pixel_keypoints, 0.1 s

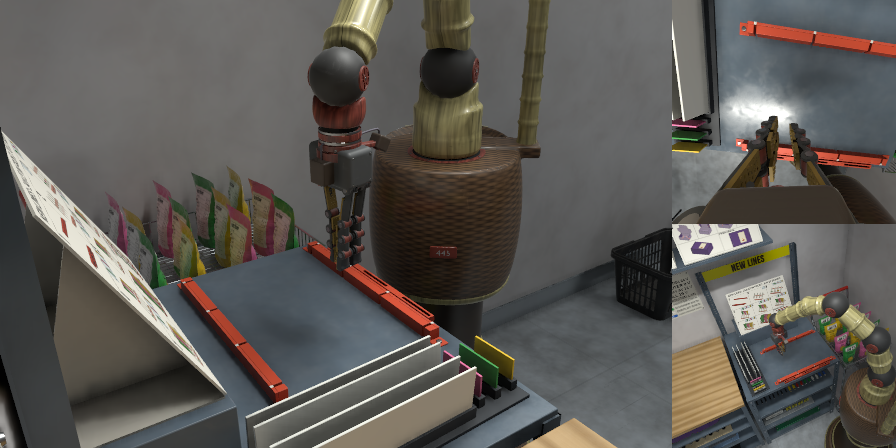R 10 45 1004, 3 91 42, -67 -29 69, 17. Base. Camera 600, -3 -92 -40

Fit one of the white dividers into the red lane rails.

R521452445530568446515556449 B500500500
